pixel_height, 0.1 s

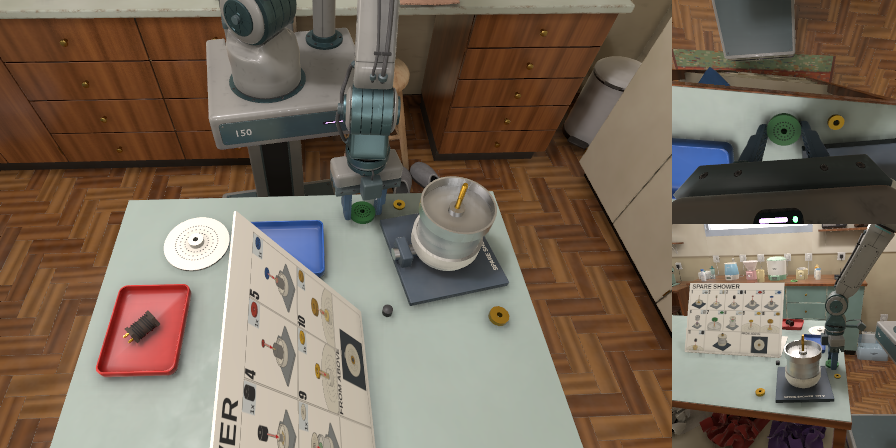R 57 615 502, 1 100 -1, 98 0 22, 47. Base. Camera 627, 1 80 61, 100 -1 0

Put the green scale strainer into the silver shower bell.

R362202030500500500495 B500500500
